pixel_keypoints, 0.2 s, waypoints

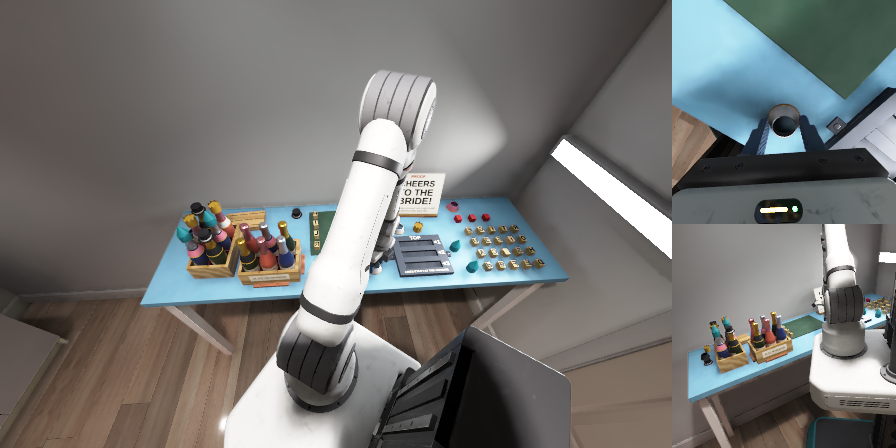R 139 144 861, 0 66 75, 69 -54 48, 43. Base. Head -57 49. Camera 765, 0 -66 -75

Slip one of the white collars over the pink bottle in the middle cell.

R543530504532569504543552504 B500500500 E501500
